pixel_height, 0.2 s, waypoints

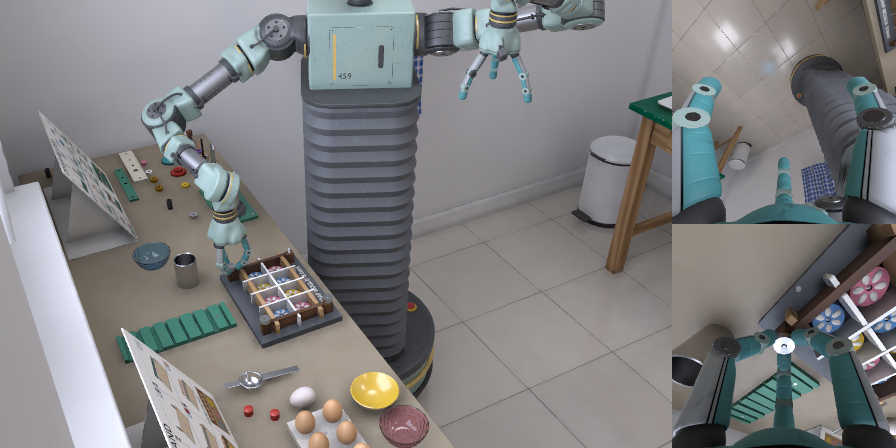R -278 1139 1482, 0 100 1, 66 1 -75, 19, tips 0 -18 147, 16 9 146, -15 9 146. L 358 694 1564, 0 100 0, -93 0 -37, 142, tips 0 82 147, 71 -41 147, -71 -41 147. Base. Camera 1200, 0 56 83, 100 1 0

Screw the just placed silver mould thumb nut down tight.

R229264062500470500498t500499501i500501500m500500500 L494087506 B500500500
